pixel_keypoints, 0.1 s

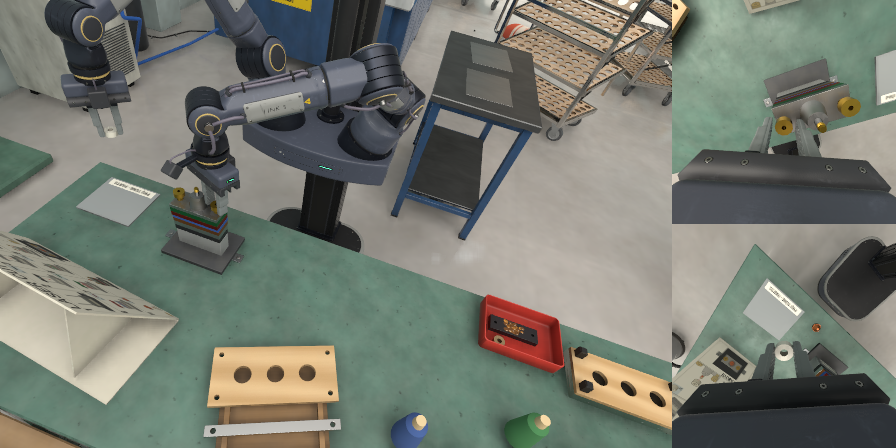R -498 -209 837, -16 67 73, 88 -24 41, 25. L -259 -43 820, -16 67 73, -74 -57 36, 33. Base. Camera 1576, 16 -67 -73

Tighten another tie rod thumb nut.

R264282490276360498285359485 L375394486372451489389473486 B500500500
